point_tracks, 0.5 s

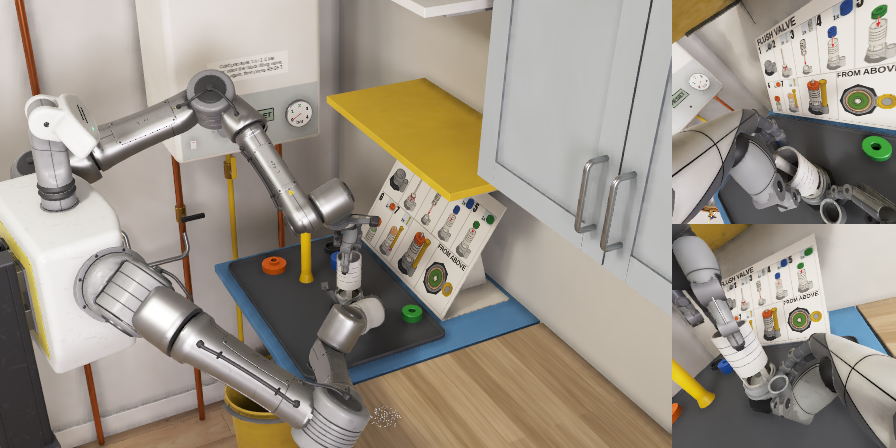R 34 192 1969, -36 13 93, 90 -22 38, 26, tips 15 29 134, 25 70 135, 7 71 135, -11 47 60. L 31 78 1973, 1 87 50, -18 49 -85, 65, tips 12 -10 134, 26 -91 136, 7 -91 136, -11 -43 71. Base. Camera 1224, 0 -86 -51
0: (371.2, 305.9, 1.858)
1: (341.1, 310.7, 1.960)
2: (359.2, 305.5, 1.978)
3: (0.015, 0.029, 0.134)
4: (0.025, 0.070, 0.135)
5: (0.007, 0.071, 0.135)
6: (-0.011, 0.047, 0.060)
10: (348.5, 210.9, 1.913)
11: (345.7, 267.5, 1.937)
12: (351.8, 247.6, 2.010)
13: (0.012, -0.010, 0.134)
14: (0.026, -0.091, 0.136)
15: (0.007, -0.091, 0.136)
16: (-0.011, -0.043, 0.071)
base: (0.000, 0.000, 0.000)

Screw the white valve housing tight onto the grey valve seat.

0: (371.2, 305.8, 1.858)
1: (344.2, 309.8, 1.964)
2: (356.3, 306.3, 1.975)
3: (0.013, 0.045, 0.130)
4: (0.025, 0.063, 0.134)
5: (0.006, 0.062, 0.131)
6: (-0.011, 0.046, 0.060)
10: (348.2, 212.2, 1.912)
11: (353.4, 266.6, 1.944)
12: (342.6, 249.8, 2.003)
13: (0.013, -0.014, 0.134)
14: (0.026, -0.084, 0.136)
15: (0.007, -0.083, 0.136)
base: (0.000, 0.000, -0.001)
